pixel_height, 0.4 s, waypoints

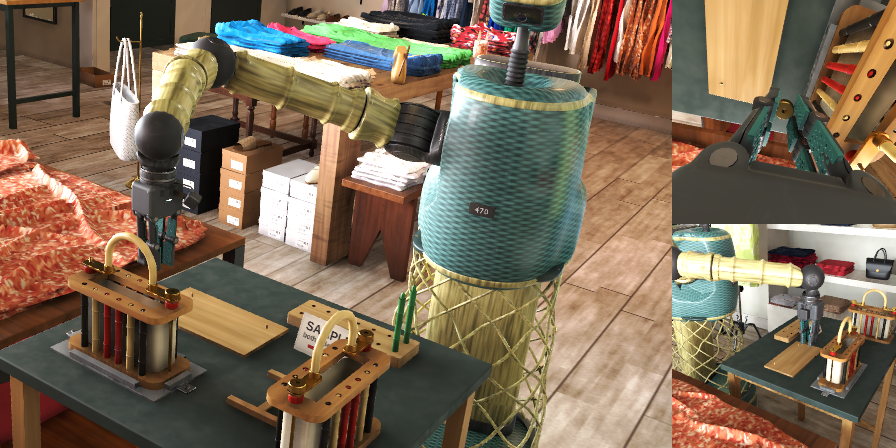R -268 649 1433, 1 100 0, -58 0 -81, 21. Base. Camera 801, 4 36 93, 99 -10 0

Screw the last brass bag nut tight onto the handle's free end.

R129238194500420501480 B500500501
